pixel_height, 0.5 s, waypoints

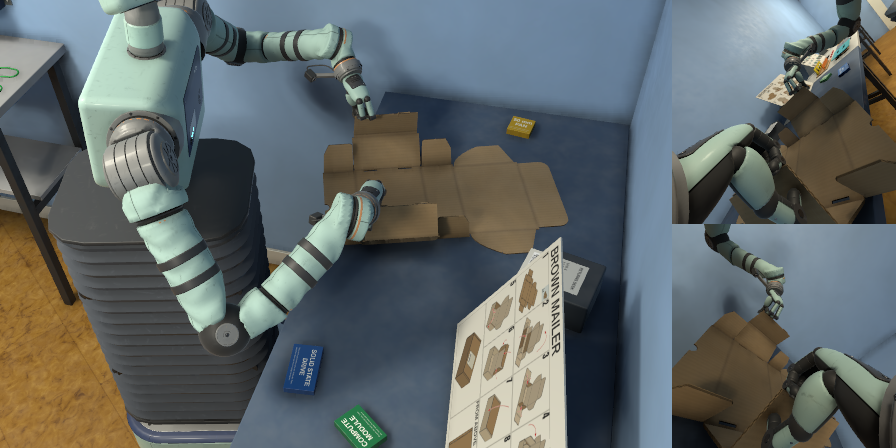R 30 1055 1105, 15 92 35, 34 -38 86, 12, tips 10 9 92, 16 28 65, 5 39 64. L 17 1055 1377, 18 93 -33, -42 38 83, 11, tips 10 -9 92, 17 -28 65, 5 -38 64. Base. Camera 1173, -3 70 71, 100 4 0

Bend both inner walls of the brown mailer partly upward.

R375221109495501502494t504504499i501500499m500498497 L363121109504499503495t503496499i499500499m500502499
